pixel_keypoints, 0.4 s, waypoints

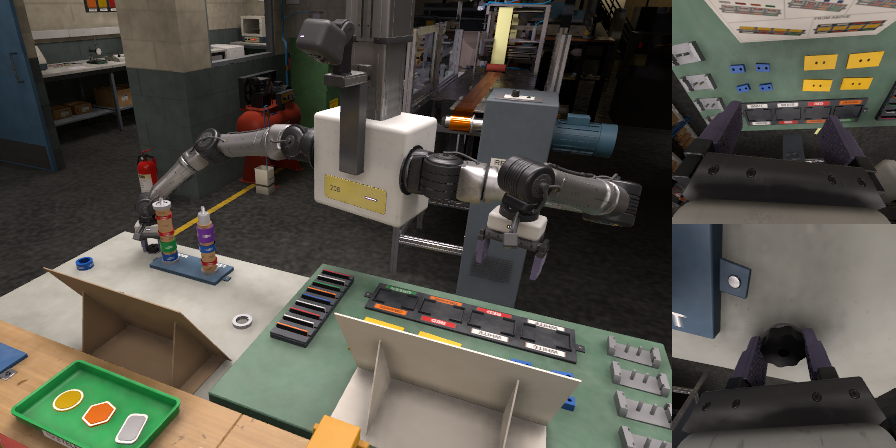R -685 86 1728, -2 90 44, -99 4 -12, 46. L 340 75 906, -1 90 44, -80 -27 53, 94. Base. Camera 865, 2 -90 -44

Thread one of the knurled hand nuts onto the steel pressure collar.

R312481494324523493309524494 L682472500 B500500500
